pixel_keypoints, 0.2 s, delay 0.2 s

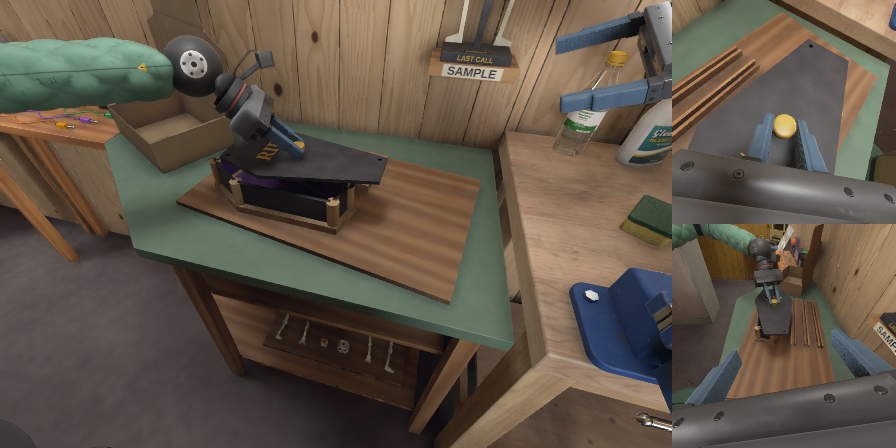R 294 -193 401, -84 2 54, 28 -84 47, 110. L -76 -149 610, 72 48 51, 5 69 -72, 25. Camera 398, 0 -72 -69

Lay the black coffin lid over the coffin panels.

R863224500734322500727227500 L384317548434387537437380506
